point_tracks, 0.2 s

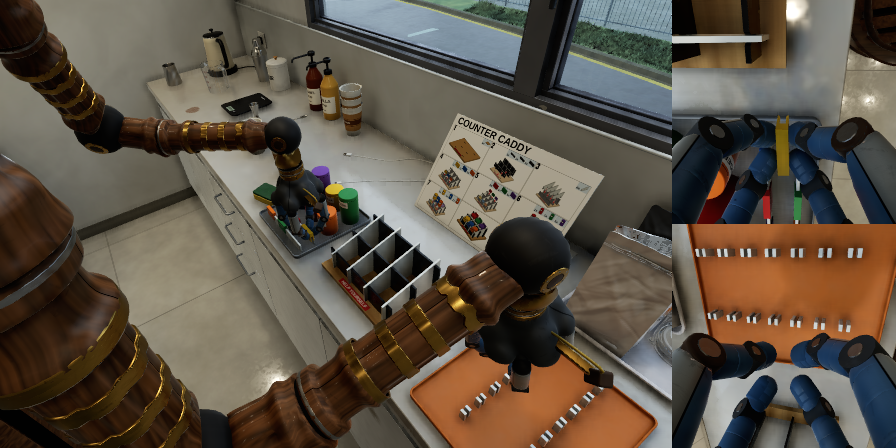R 284 207 620, 29 62 73, -94 4 34, 25, tips 0 -23 179, 22 0 178, 0 22 178, -23 0 178. L -78 15 1039, 14 74 66, -21 67 -71, 15, tips 0 17 180, 19 -2 179, 1 -18 179, -18 1 178. Base. Camera 1641, -9 -75 -65
0: (517.0, 320.1, 0.532)
1: (528.5, 353.6, 0.612)
2: (497.6, 351.5, 0.627)
3: (0.000, -0.023, 0.179)
4: (0.022, 0.000, 0.178)
5: (0.000, 0.022, 0.178)
6: (-0.023, 0.000, 0.178)
10: (296.7, 193.1, 0.959)
11: (304.0, 233.0, 1.026)
12: (307.6, 224.0, 1.051)
13: (0.000, 0.017, 0.180)
14: (0.019, -0.002, 0.179)
15: (0.001, -0.018, 0.179)
16: (-0.018, 0.001, 0.178)
base: (0.000, 0.000, 0.000)

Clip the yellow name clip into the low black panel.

0: (517.4, 320.9, 0.531)
1: (528.8, 354.3, 0.612)
2: (498.0, 352.2, 0.627)
3: (0.000, -0.023, 0.178)
6: (-0.022, 0.000, 0.178)
10: (309.9, 196.3, 0.923)
11: (317.3, 235.3, 0.996)
12: (319.2, 229.9, 1.010)
13: (0.000, 0.013, 0.177)
14: (0.014, 0.001, 0.177)
15: (0.000, -0.014, 0.177)
16: (-0.015, -0.001, 0.177)
